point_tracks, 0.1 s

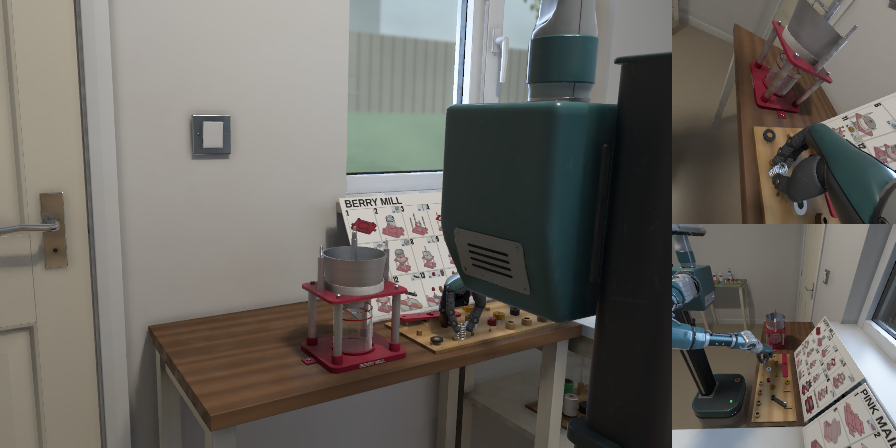R 259 207 1171, -2 98 17, -99 -4 14, 11, tips 14 33 124, 24 58 126, 6 59 126, -10 40 60, -21 39 55. Base. Camera 445, 2 -98 -18
0: (464.8, 266.9, 1.151)
1: (468.9, 324.3, 1.169)
2: (453.6, 323.3, 1.173)
3: (0.014, 0.033, 0.124)
4: (0.024, 0.058, 0.126)
5: (0.006, 0.059, 0.126)
6: (-0.010, 0.040, 0.060)
7: (-0.021, 0.039, 0.055)
base: (0.000, 0.000, 0.000)

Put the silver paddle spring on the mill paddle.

0: (465.3, 260.3, 1.148)
1: (466.8, 317.7, 1.167)
2: (456.8, 317.1, 1.170)
3: (0.016, 0.043, 0.122)
4: (0.023, 0.052, 0.124)
5: (0.006, 0.056, 0.124)
6: (-0.010, 0.040, 0.058)
7: (-0.020, 0.040, 0.053)
